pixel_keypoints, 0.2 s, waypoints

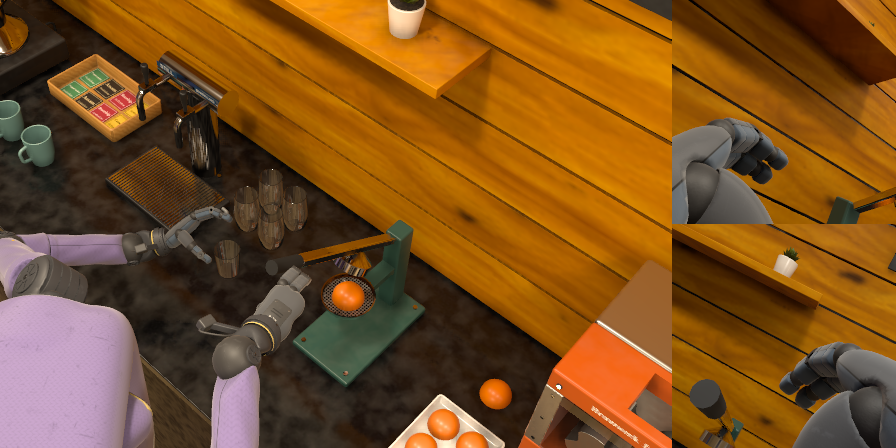R -89 130 1449, 7 11 99, 60 -80 5, 83, tips 17 -11 104, 26 92 107, 7 92 107. L -268 31 1924, 91 37 -18, -40 91 -14, 83, tips 17 11 104, 26 -92 106, 7 -92 106. Camera 1715, 4 -65 -76

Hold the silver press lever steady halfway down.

R437610511431641513460561508 L325489522363549524382489531t500500501i500500500m500500500
